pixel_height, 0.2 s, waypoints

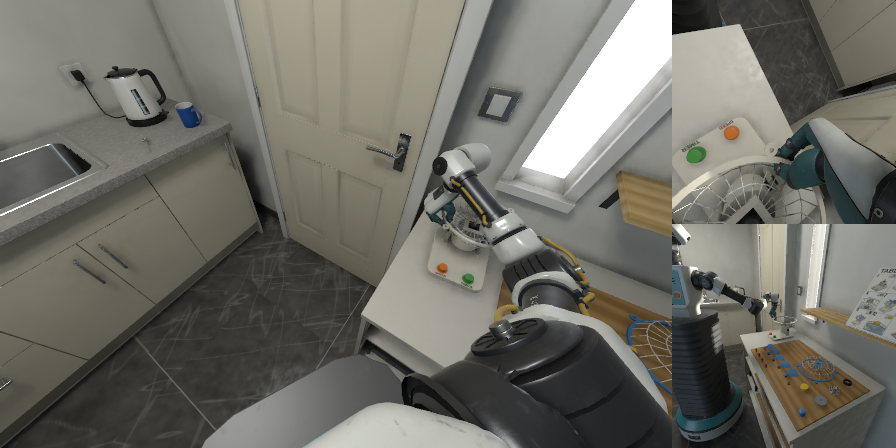R 342 556 506, 52 86 -3, -85 52 12, 0, tips 17 41 123, 24 48 125, 7 45 125, -11 43 56, -22 42 51. Base. Head -26 47. Camera 705, 0 74 67, 100 0 0

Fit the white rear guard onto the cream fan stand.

R442224139500500501501t501514495i497492497m498493496r500500500l501500500 B500500500
